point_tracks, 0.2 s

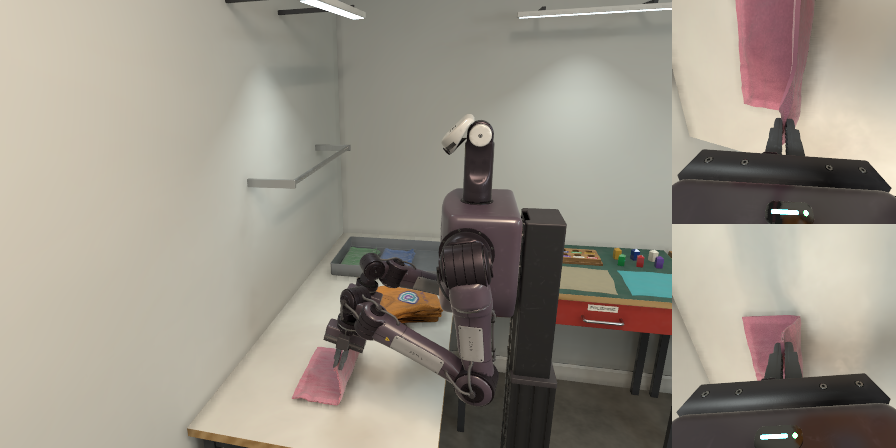R 65 318 1567, -22 91 36, 94 30 -17, 3. L 8 389 1356, -21 91 36, 94 29 -17, 4. Base. Camera 1713, -4 -95 -31
0: (364.3, 290.0, 1.524)
1: (351.8, 320.8, 1.569)
2: (358.6, 323.2, 1.565)
10: (347.4, 327.1, 1.313)
11: (342.0, 364.4, 1.354)
12: (333.8, 361.5, 1.359)
base: (0.000, 0.000, 0.000)

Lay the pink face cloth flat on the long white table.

0: (356.5, 291.6, 1.533)
1: (347.2, 323.3, 1.577)
2: (353.1, 325.0, 1.573)
10: (338.8, 328.7, 1.321)
11: (335.6, 366.2, 1.361)
12: (328.7, 364.1, 1.365)
